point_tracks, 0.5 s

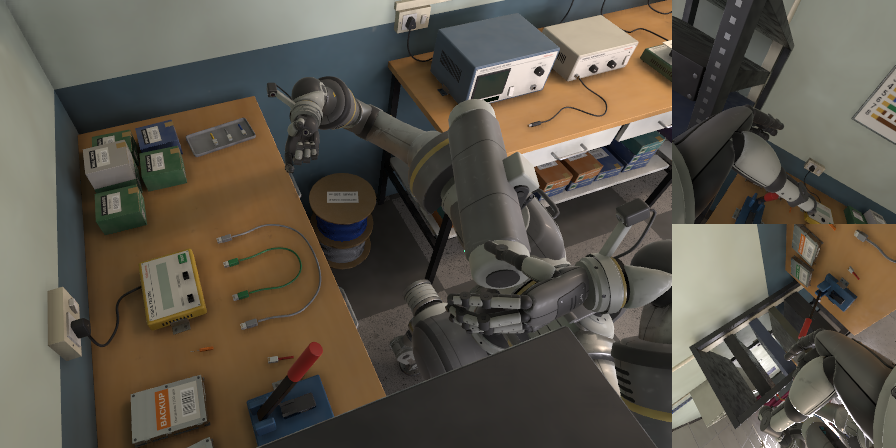R -71 -136 824, 10 25 -96, -22 95 22, 44, tips 13 1 100, 13 79 104, 5 36 62, -8 34 56, -18 33 50. L 160 57 536, -79 -25 56, 58 -59 56, 81, tips 13 10 103, 18 -89 104, 3 -89 105, -11 -90 102, -24 -88 86. Camera 1004, 1 -61 -79
0: (293.6, 140.9, 0.940)
1: (298.4, 127.9, 0.817)
2: (291.2, 163.8, 0.831)
3: (0.013, 0.001, 0.100)
4: (0.013, 0.079, 0.104)
5: (0.005, 0.036, 0.062)
6: (-0.008, 0.034, 0.056)
7: (-0.018, 0.033, 0.050)
10: (588.3, 309.7, 0.469)
11: (491.3, 245.7, 0.564)
12: (455.0, 302.9, 0.508)
13: (0.013, 0.010, 0.103)
14: (0.018, -0.089, 0.104)
15: (0.003, -0.089, 0.105)
16: (-0.011, -0.090, 0.102)
17: (-0.024, -0.088, 0.086)

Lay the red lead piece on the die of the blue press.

0: (295.1, 190.8, 0.943)
1: (264.7, 176.4, 0.829)
2: (274.5, 205.4, 0.828)
3: (0.013, 0.009, 0.098)
4: (0.013, 0.071, 0.101)
5: (0.005, 0.036, 0.060)
6: (-0.008, 0.034, 0.053)
7: (-0.018, 0.033, 0.049)
10: (588.5, 309.9, 0.468)
11: (491.5, 245.8, 0.564)
12: (455.2, 303.0, 0.507)
